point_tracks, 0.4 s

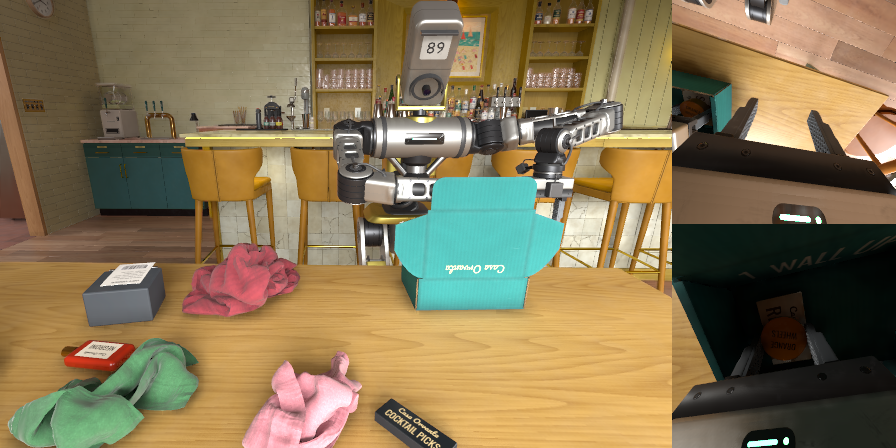R 336 133 851, 2 100 8, -100 2 -5, 56. L 524 0 927, 0 96 27, 100 -1 4, 70. Base. Camera 402, 0 -96 -28
0: (478.1, 228.6, 0.842)
1: (493.2, 278.8, 0.852)
2: (461.7, 279.7, 0.849)
10: (545.9, 176.4, 0.895)
11: (555.9, 222.8, 0.928)
12: (521.6, 223.3, 0.925)
base: (0.000, 0.000, 0.000)

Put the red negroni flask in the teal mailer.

0: (478.5, 225.3, 0.839)
1: (496.1, 275.6, 0.850)
2: (459.6, 276.7, 0.846)
